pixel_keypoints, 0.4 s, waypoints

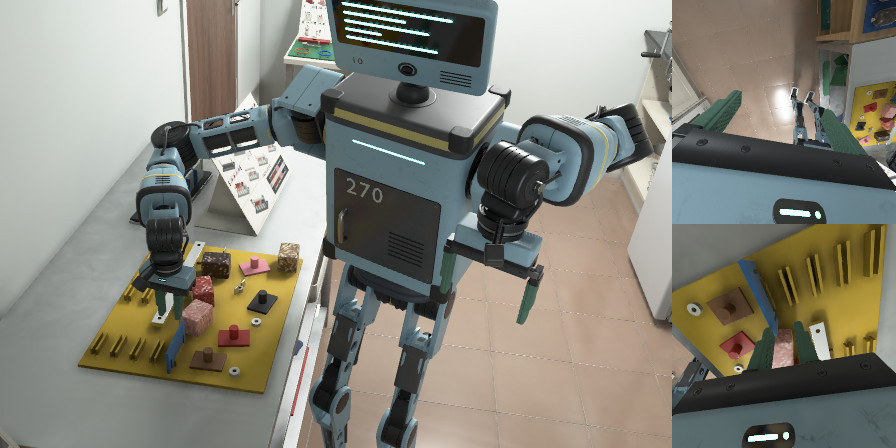R -370 195 1545, -7 84 54, -97 -20 17, 28. L 218 110 1020, -7 84 54, -85 -33 40, 110. Base. Camera 1130, 7 -84 -54

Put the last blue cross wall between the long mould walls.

R333595468346661471325656467 L661509500605586500688635501 B499500500
